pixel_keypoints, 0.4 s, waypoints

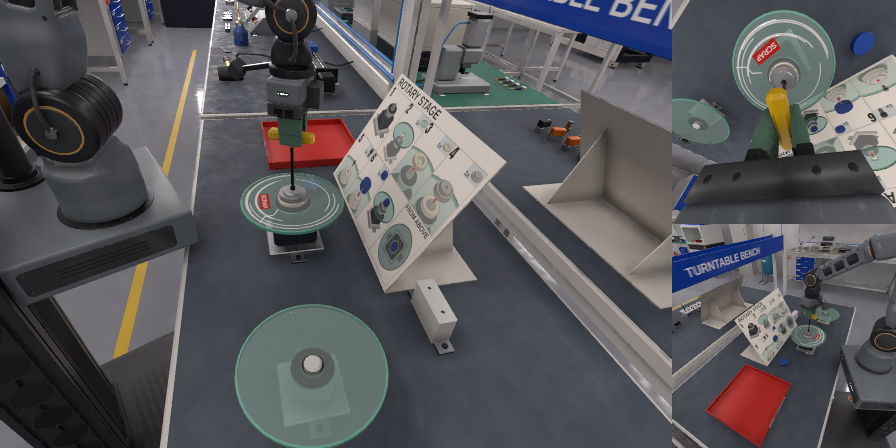R -74 -153 623, -6 78 62, 20 -60 77, 17. Base. Camera 511, 6 -78 -63

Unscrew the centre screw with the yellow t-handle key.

R455246489454361501460355479
